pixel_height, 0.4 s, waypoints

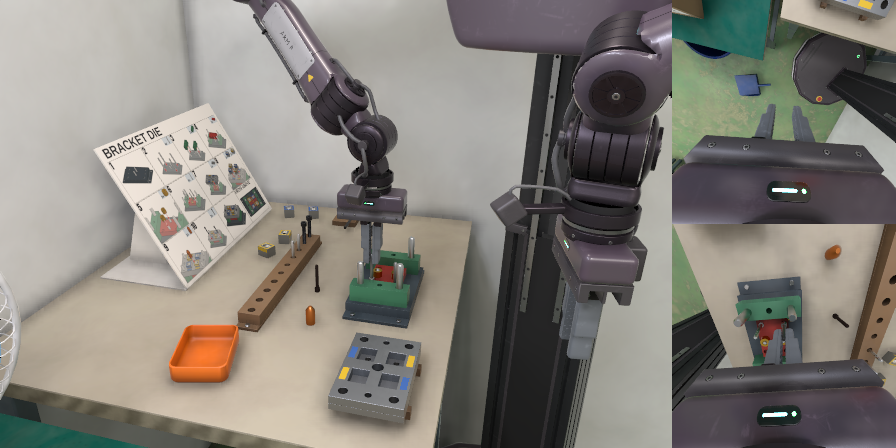R 58 440 882, 1 100 0, -96 1 28, 4. L 247 346 496, -1 100 0, 14 0 99, 24. Camera 531, 0 39 92, 100 1 0

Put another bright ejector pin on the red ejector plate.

R371260082500499501496 L574337186500500500500
